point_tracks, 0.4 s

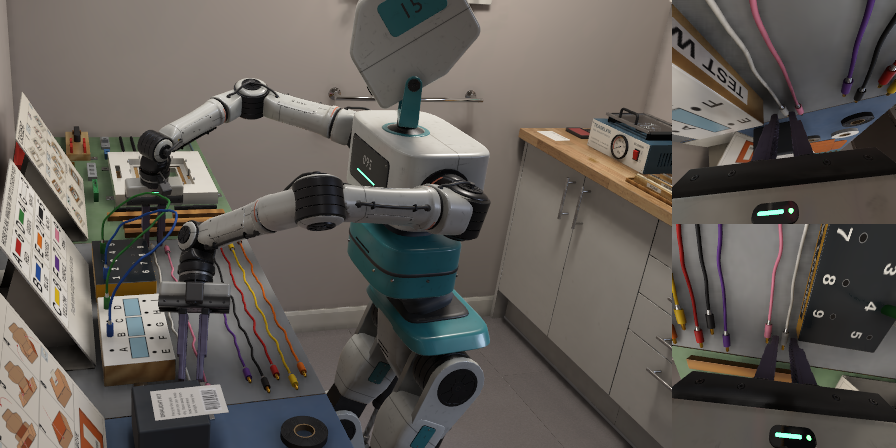R -446 40 1875, -15 83 53, -94 5 -34, 20. L -260 268 1377, 2 93 -37, 99 4 14, 20. Base. Camera 840, 10 -92 -39
0: (153.0, 197.4, 1.811)
1: (160.4, 238.8, 1.882)
2: (143.7, 239.8, 1.868)
10: (193.3, 308.0, 1.422)
11: (201.0, 373.2, 1.380)
12: (178.6, 372.9, 1.375)
base: (0.000, 0.000, 0.000)

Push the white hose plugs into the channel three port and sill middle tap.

0: (157.9, 203.9, 1.817)
1: (163.1, 243.8, 1.891)
2: (146.9, 245.7, 1.873)
10: (193.3, 315.4, 1.429)
11: (200.9, 380.5, 1.387)
12: (178.6, 380.2, 1.382)
